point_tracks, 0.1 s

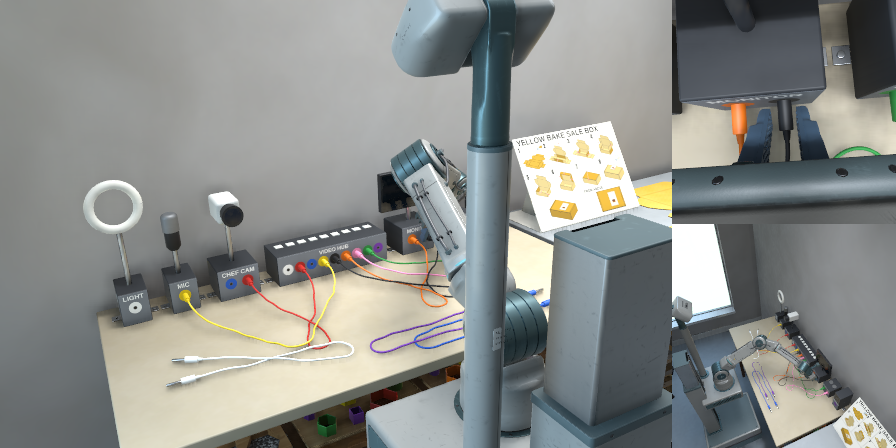R 268 34 1715, -16 65 74, 91 -20 37, 23. Base. Camera 703, -6 -93 -35
0: (439.4, 206.7, 1.627)
1: (421.3, 236.2, 1.708)
2: (433.8, 233.1, 1.723)
base: (0.000, 0.000, 0.000)

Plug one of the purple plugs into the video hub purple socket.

0: (440.2, 204.9, 1.622)
1: (421.9, 234.6, 1.703)
2: (434.5, 231.5, 1.719)
